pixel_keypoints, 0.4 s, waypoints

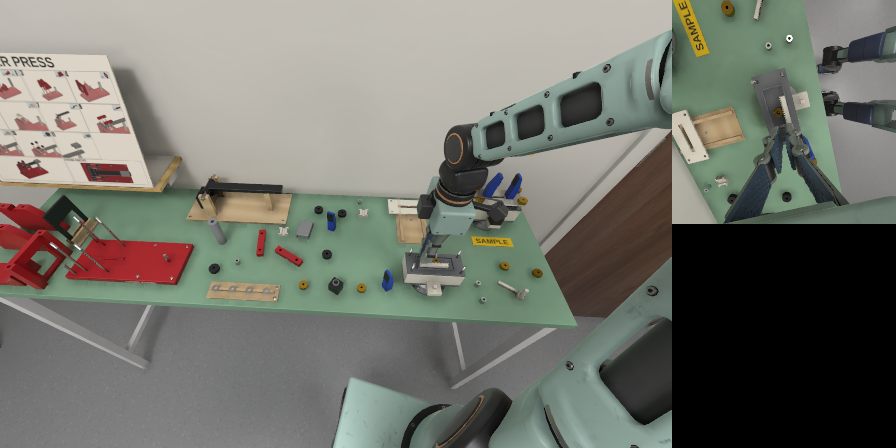R 204 64 637, 0 64 77, -6 77 -64, 7. Base. Camera 653, 0 -64 -77

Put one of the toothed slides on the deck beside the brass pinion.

R604489508589536503589546510 B501500500
